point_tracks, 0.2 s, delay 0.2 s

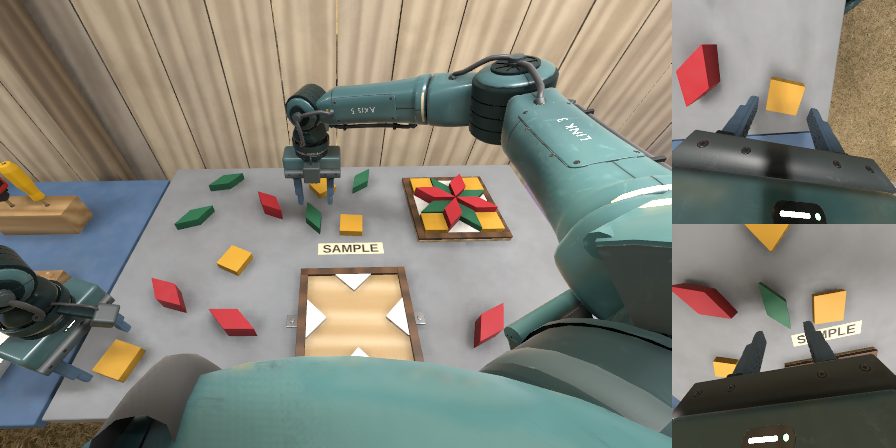R -46 -58 656, 1 68 73, 100 -1 0, 53. L -371 198 466, -1 67 74, -28 71 -64, 69. Base. Head -26 48. Camera 542, 0 -67 -74
0: (310.8, 150.7, 0.568)
1: (298.0, 197.1, 0.656)
2: (330.8, 196.7, 0.656)
10: (47.2, 314.8, 0.377)
11: (77.8, 377.2, 0.438)
12: (122.5, 322.0, 0.495)
base: (0.000, 0.000, 0.000)
head: (-0.460, 0.838)

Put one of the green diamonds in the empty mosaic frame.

0: (309.1, 162.1, 0.612)
1: (296.9, 203.2, 0.702)
2: (327.6, 204.0, 0.700)
10: (54.0, 320.8, 0.388)
11: (83.1, 380.9, 0.448)
12: (125.8, 326.3, 0.506)
